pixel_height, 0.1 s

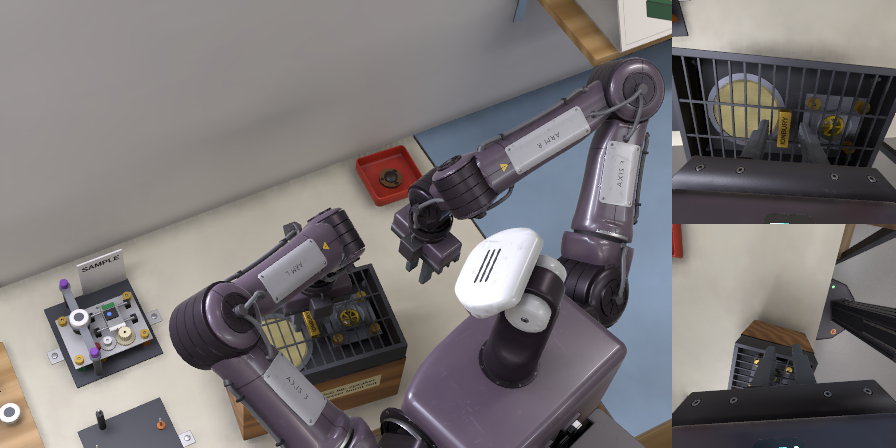R 237 1540 999, 0 100 0, 66 0 -75, 21. L 63 1607 937, 0 100 0, 94 0 34, 38. Base. Camera 1802, 5 82 58, 100 -7 0

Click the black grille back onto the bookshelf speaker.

R418269263500500500500 L310316205500500500500 B500500500
